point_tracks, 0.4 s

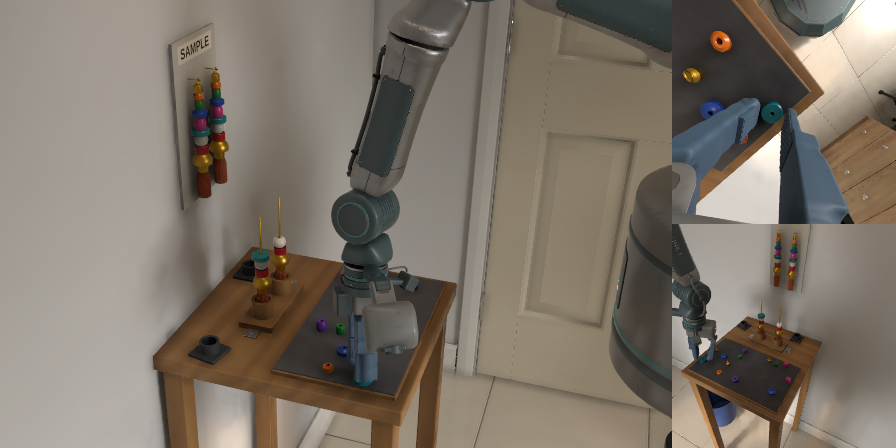R 43 218 1273, 1 95 33, 19 32 -93, 31. Base. Camera 1609, 1 -89 -45
0: (364.5, 296.1, 1.233)
1: (360.4, 362.3, 1.296)
2: (368.3, 378.9, 1.249)
base: (0.000, 0.000, 0.000)

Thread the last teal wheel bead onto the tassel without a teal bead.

0: (364.5, 305.6, 1.240)
1: (360.4, 371.0, 1.303)
2: (368.2, 387.9, 1.256)
